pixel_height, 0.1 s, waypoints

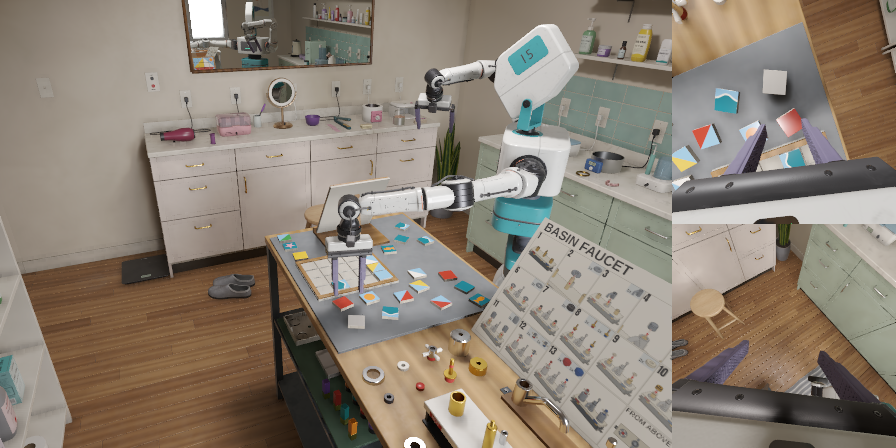R 435 513 1971, 19 87 46, 93 0 -38, 128. L 44 782 1129, 1 100 -8, -98 0 -18, 64. Base. Camera 850, 0 45 89, 100 -1 0

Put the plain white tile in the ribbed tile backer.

R434126337499499500500 L351298067494515499500 B500500500
